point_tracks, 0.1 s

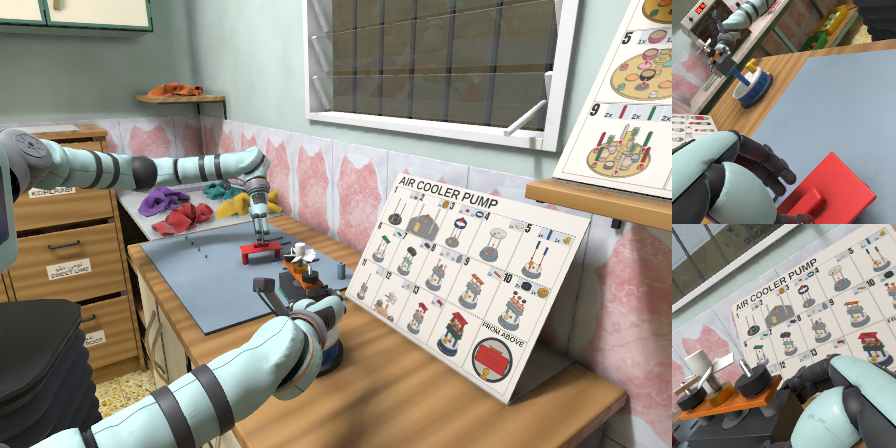R -42 121 691, -39 -3 92, 91 -13 38, 39, tips 12 16 104, 19 67 106, 4 68 106. L -198 35 1127, 0 95 32, -36 -29 88, 28, tips 13 -19 104, 18 -60 105, 3 -60 105. Base. Camera 464, -1 -95 -32
0: (338.2, 316.2, 0.581)
1: (290.6, 302.9, 0.680)
2: (325.6, 295.5, 0.703)
3: (0.012, 0.016, 0.104)
4: (0.019, 0.067, 0.106)
5: (0.004, 0.068, 0.106)
10: (255.9, 191.4, 1.089)
11: (256.8, 233.4, 1.148)
12: (260.6, 239.3, 1.106)
13: (0.013, -0.019, 0.104)
14: (0.018, -0.060, 0.105)
15: (0.003, -0.060, 0.105)
base: (0.000, 0.000, 0.000)

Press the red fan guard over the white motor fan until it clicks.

0: (338.5, 316.6, 0.580)
1: (295.2, 302.2, 0.682)
2: (321.5, 296.6, 0.699)
3: (0.016, 0.053, 0.089)
4: (0.018, 0.039, 0.098)
5: (0.003, 0.052, 0.101)
10: (256.0, 196.8, 1.094)
11: (256.9, 238.3, 1.153)
12: (260.7, 244.4, 1.110)
base: (0.000, 0.000, 0.001)
